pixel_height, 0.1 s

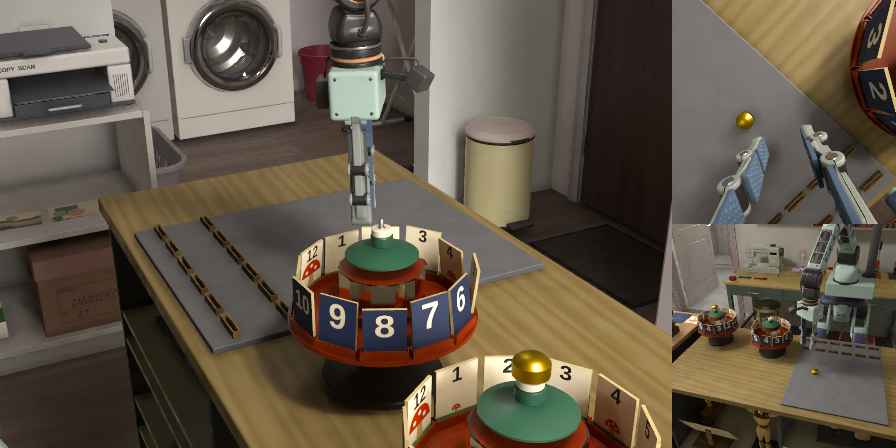R 23 447 1087, 3 100 0, -13 0 -99, 41. Base. Camera 582, -1 40 92, 100 3 0

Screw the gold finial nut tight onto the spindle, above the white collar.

R366204125500481500501 B500500500
